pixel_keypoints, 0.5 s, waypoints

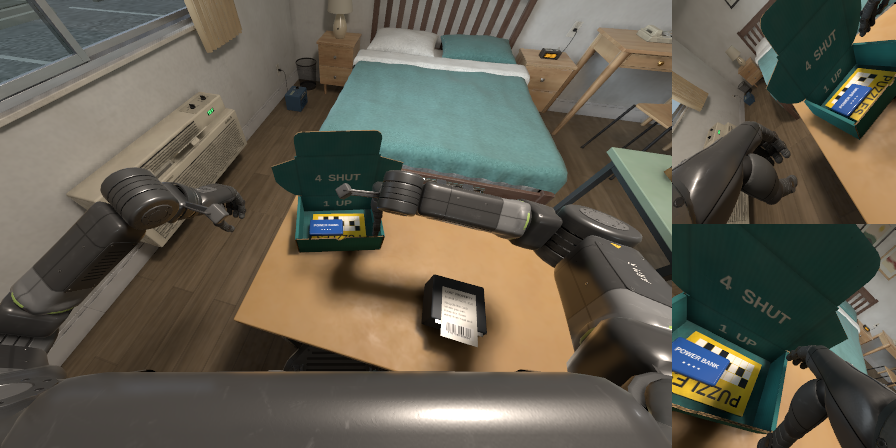R 110 -29 619, 0 57 82, 12 -82 57, 96, tips 15 -18 119, 21 112 121, 4 113 122, -12 113 118, -28 107 100. L -249 -8 551, 0 56 83, -26 80 -55, 26, tips 15 -27 124, 21 -68 125, 4 -67 125, -12 -68 121, -27 -70 109. Base. Head 0 54. Camera 1410, 0 -57 -82

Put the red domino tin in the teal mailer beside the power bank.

R630441458609516463609466465t500500500i500500500m500500500r500500500l499503498 L377443499395503503402485496t500499500m500500500r500500500l500500500
